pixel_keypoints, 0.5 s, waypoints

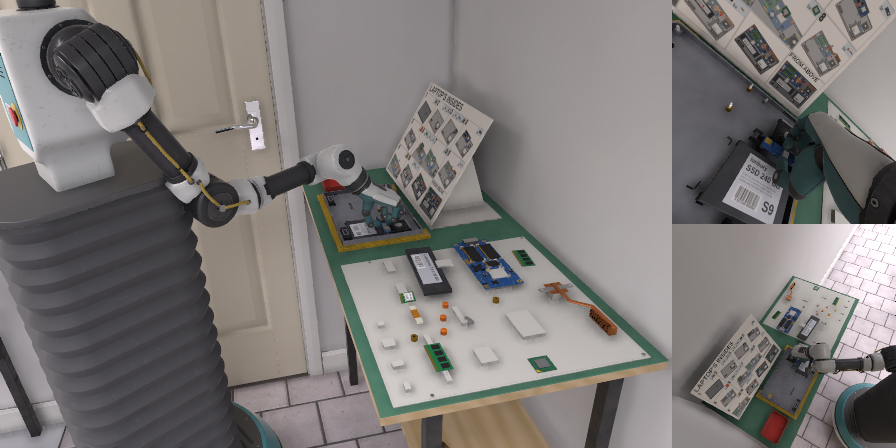R 120 9 1332, 9 89 44, 97 -17 15, 5, tips 17 32 106, 18 61 108, 6 44 64, -10 42 57, -22 41 52. Base. Camera 642, -7 -89 -46

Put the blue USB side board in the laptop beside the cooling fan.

R544439501540507500553503501t500499500i500501500m500500500r500500500l501499501 B500500500
